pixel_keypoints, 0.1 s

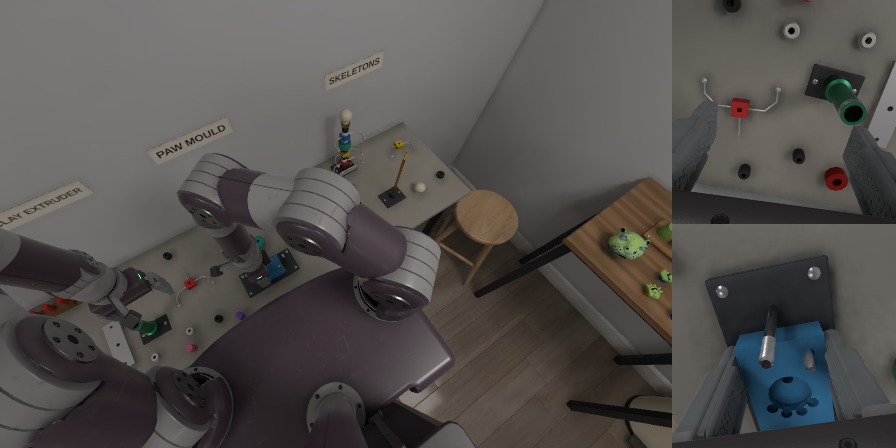R -226 151 887, 0 44 90, -53 -76 37, 56. L -442 181 688, -1 44 90, -81 53 -27, 94. Base. Camera 889, 0 -44 -90

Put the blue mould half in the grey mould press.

R414554502431592499418555505 L277595500 B500500500
